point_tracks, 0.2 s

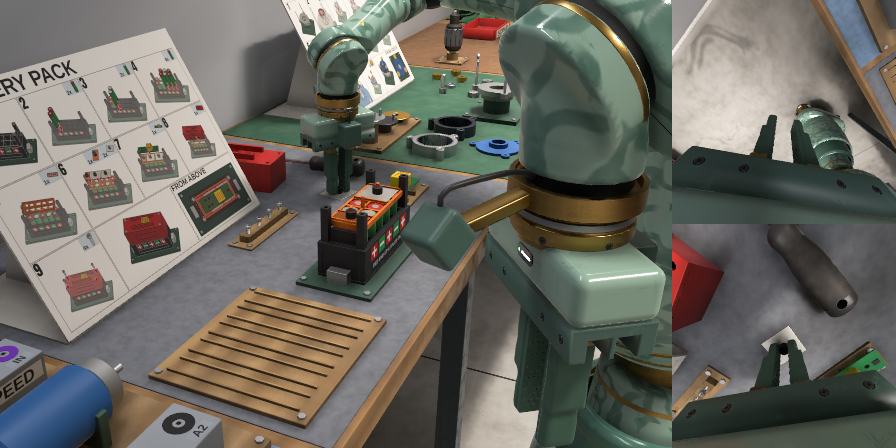R 4 -63 1213, 1 90 43, 85 -23 48, 12. L 125 111 449, 0 90 43, -19 -42 89, 21. Base. Camera 467, 0 -91 -42
0: (336.8, 112.6, 1.162)
1: (328.7, 186.1, 1.205)
2: (345.6, 182.0, 1.221)
10: (569.3, 226.6, 0.398)
11: (528.5, 385.6, 0.468)
12: (558.9, 429.5, 0.431)
base: (0.000, 0.000, 0.000)

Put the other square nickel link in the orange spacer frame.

0: (336.8, 109.3, 1.159)
1: (329.6, 182.9, 1.203)
2: (344.5, 179.3, 1.217)
10: (569.3, 226.6, 0.398)
11: (528.4, 385.5, 0.468)
12: (558.8, 429.3, 0.431)
